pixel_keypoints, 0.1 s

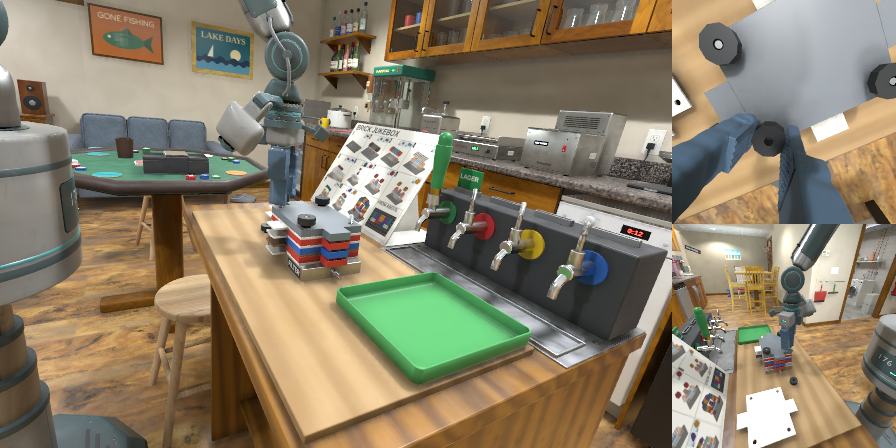R -110 -50 686, -10 95 30, -24 27 -93, 28. Camera 295, 10 -95 -30

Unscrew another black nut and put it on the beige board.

R445364499444456481440460518
